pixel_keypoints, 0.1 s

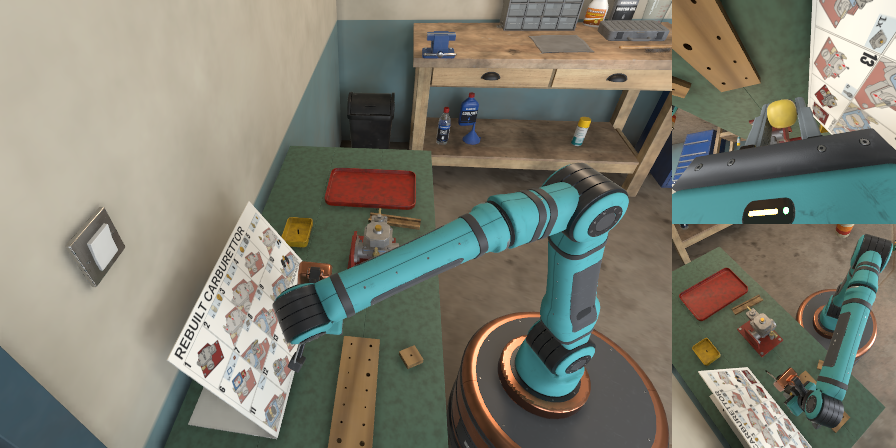R -32 219 909, 11 31 95, -99 -5 13, 32. Camera 871, -4 -75 -66

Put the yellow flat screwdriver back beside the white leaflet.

R476674518494679516474677515
